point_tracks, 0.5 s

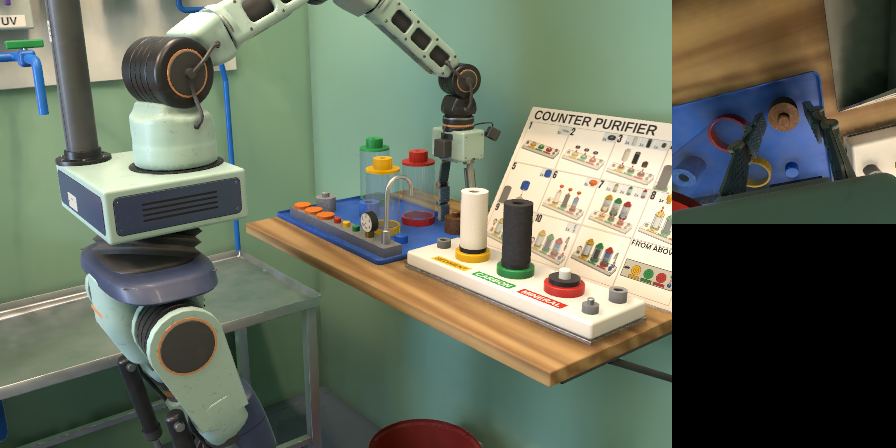R 253 -20 1529, 2 96 28, 55 23 -80, 63. Base. Camera 479, -3 -96 -29
0: (456.3, 157.3, 1.494)
1: (441.7, 209.2, 1.562)
2: (468.6, 217.7, 1.495)
base: (0.000, 0.000, 0.000)

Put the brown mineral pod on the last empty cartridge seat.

0: (456.3, 158.6, 1.495)
1: (448.1, 212.3, 1.547)
2: (462.0, 216.7, 1.512)
